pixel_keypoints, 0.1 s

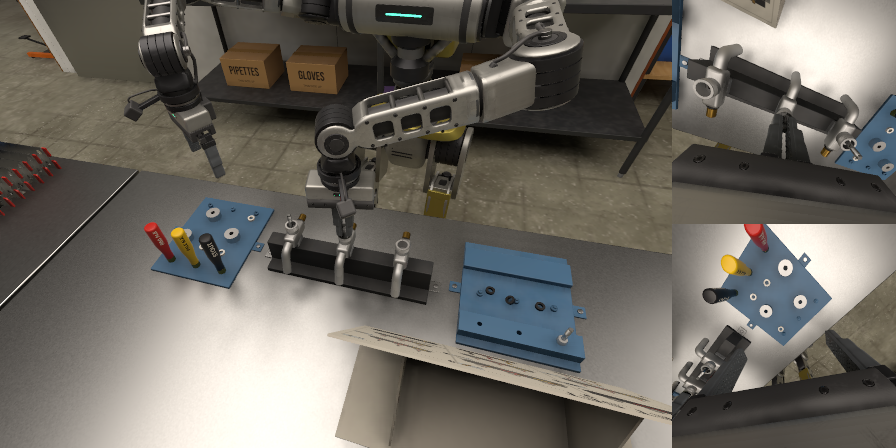R -267 -136 759, 8 68 73, -61 -54 57, 110. L 16 8 688, 7 68 73, -99 -4 14, 7. Base. Camera 1498, -8 -68 -73

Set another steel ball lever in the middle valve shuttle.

R348320500384421500358380500 L503431500497504501517505499 B500500500
